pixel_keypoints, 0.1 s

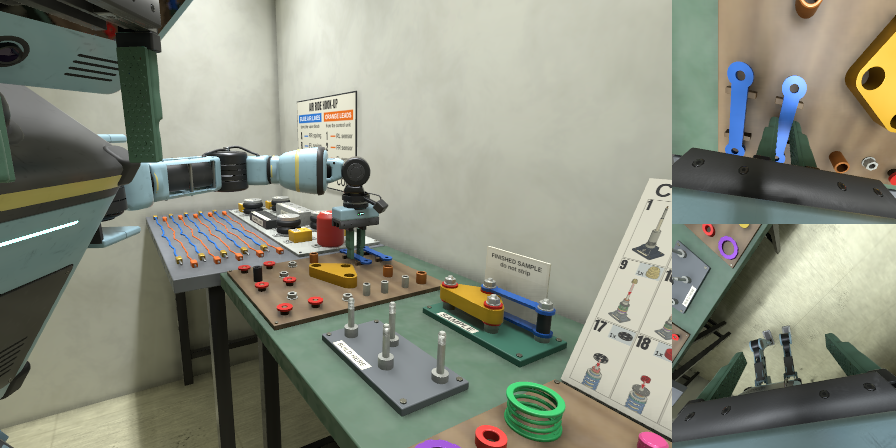R -139 -42 222, 1 98 22, -10 22 -97, 110. L 49 74 1026, 0 98 22, -88 11 -46, 17. Base. Camera 317, -1 -98 -22

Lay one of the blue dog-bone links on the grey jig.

L519460493515531497522530489 B500500500
